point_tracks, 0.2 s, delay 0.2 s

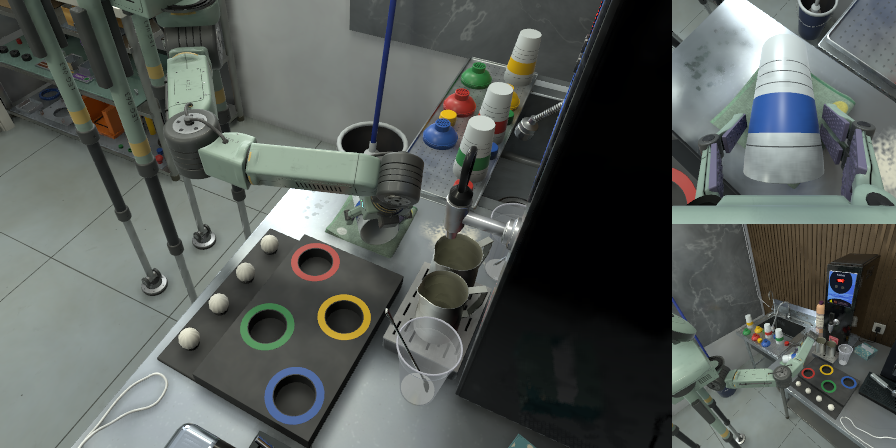R 78 -16 1026, -9 22 97, 98 -13 12, 92. Base. Camera 1578, 0 -68 -73
0: (384.3, 199.7, 0.910)
1: (346.4, 218.8, 1.019)
2: (399.8, 211.7, 1.033)
base: (0.000, 0.000, 0.000)

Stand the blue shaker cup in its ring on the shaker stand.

0: (384.4, 199.7, 0.910)
1: (356.2, 217.6, 1.022)
2: (390.4, 213.0, 1.031)
